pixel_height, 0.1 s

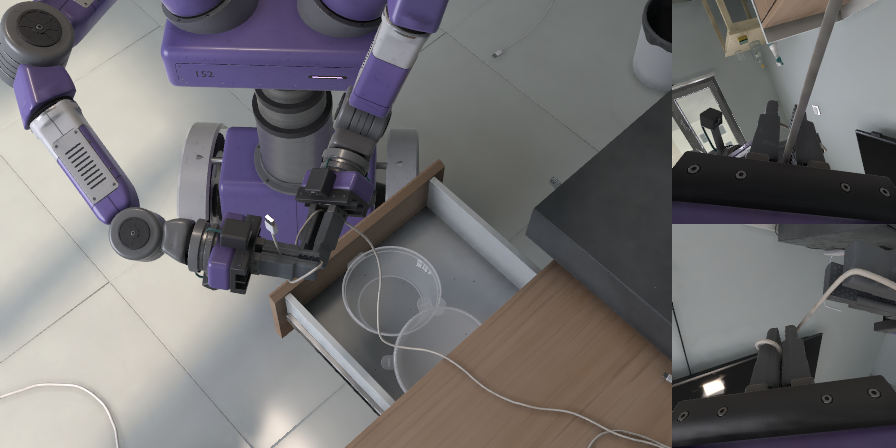R -62 1036 528, 98 7 -17, 15 24 96, 6. L -62 1101 574, -32 19 -93, 78 -50 -37, 15. Camera 1410, -2 87 49, 100 3 0

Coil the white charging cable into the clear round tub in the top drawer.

R308263376500500500494 L311257307501501500507
